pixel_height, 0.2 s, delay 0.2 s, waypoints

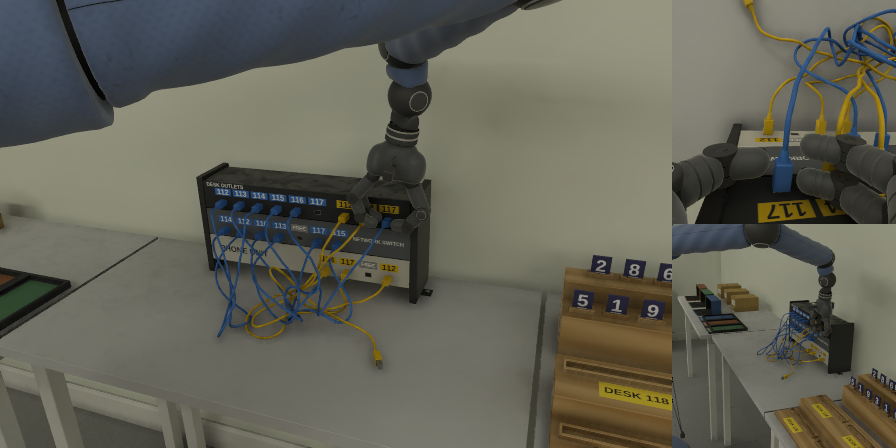R 79 442 1013, -17 98 8, -92 -18 35, 23, tips 0 -23 158, 15 22 160, -15 22 160. Base. Camera 624, -1 39 92, 100 4 0

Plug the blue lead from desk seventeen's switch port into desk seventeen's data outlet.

R382225182498501495499t500499500i500500500m500501499 B500500500
